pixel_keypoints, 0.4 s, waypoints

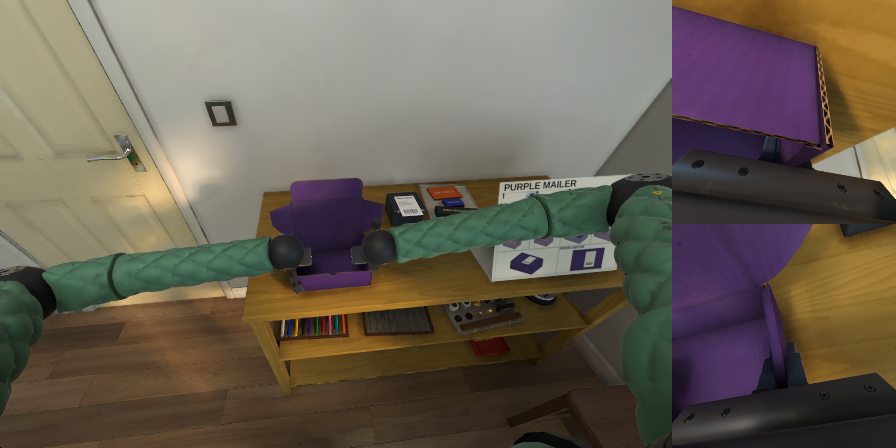R 94 111 817, -6 26 96, 100 -6 8, 9. L -131 121 807, -6 26 96, -99 7 -8, 9. Camera 1462, 0 -74 -68

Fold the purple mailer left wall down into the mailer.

R530531531521541528527540527 L450537533451546529458545528
